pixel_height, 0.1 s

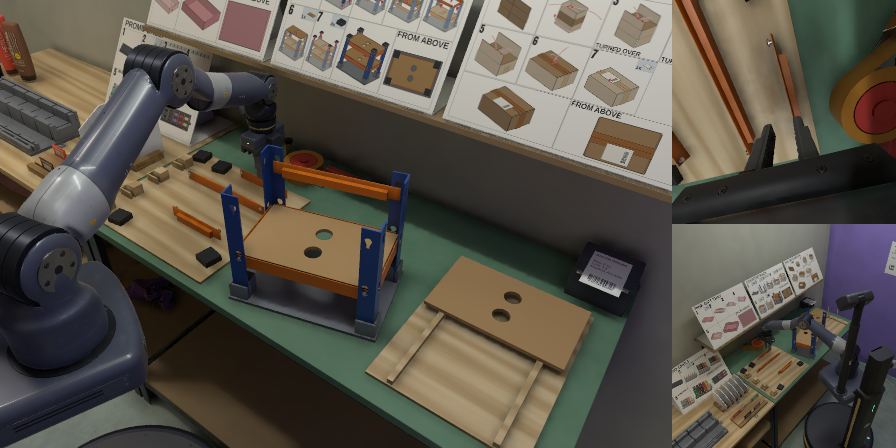R -167 739 1161, 0 100 0, 58 0 82, 26. Base. Camera 817, 1 62 79, 100 -2 0

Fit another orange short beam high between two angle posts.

R263170062500502500500 B500500500
